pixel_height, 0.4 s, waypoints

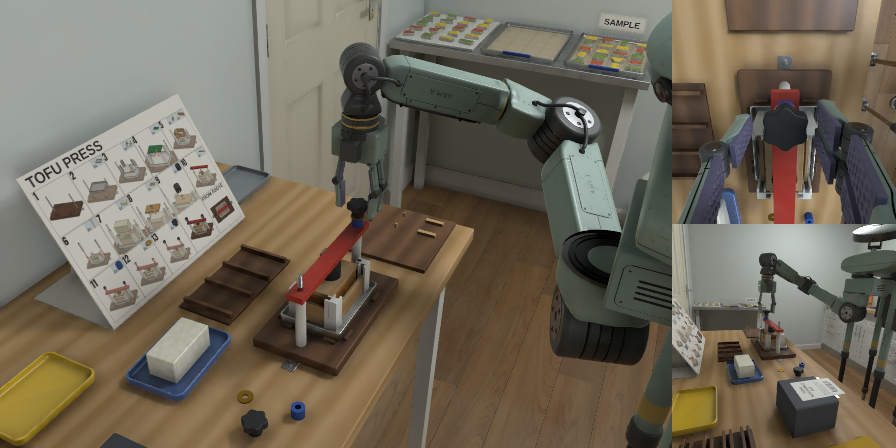R 47 618 1043, 0 100 0, 89 0 -45, 54. Base. Camera 802, 1 54 84, 100 -1 0

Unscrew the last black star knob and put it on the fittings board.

R357204176 B500500500
